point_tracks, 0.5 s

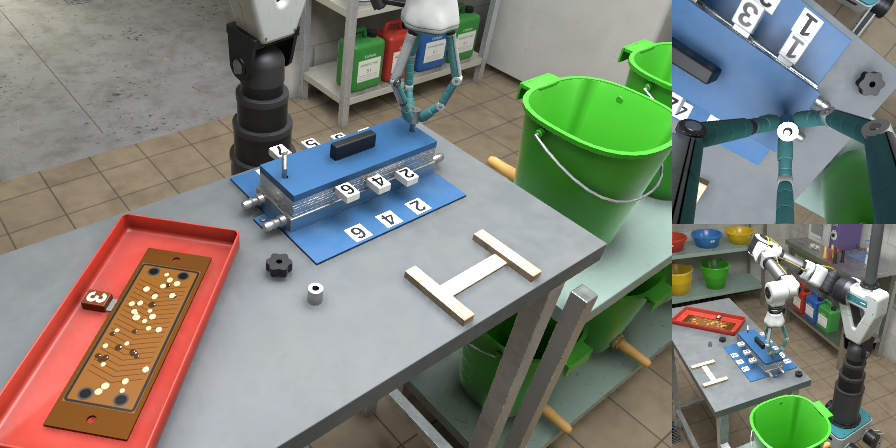R 126 -178 993, -7 77 64, 75 -38 54, 13, tips 0 -10 199, 14 8 199, -11 8 199. Base. Camera 587, 7 -77 -63
0: (424.9, 41.1, 0.917)
1: (405.8, 115.3, 0.984)
2: (419.9, 109.5, 1.003)
3: (0.000, -0.010, 0.199)
4: (0.014, 0.008, 0.199)
5: (-0.011, 0.008, 0.199)
base: (0.000, 0.000, 0.000)

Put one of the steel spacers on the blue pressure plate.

0: (423.3, 50.6, 0.927)
1: (407.3, 122.3, 0.997)
2: (415.7, 118.7, 1.008)
3: (0.001, -0.003, 0.197)
4: (-0.001, 0.001, 0.193)
5: (0.002, 0.002, 0.194)
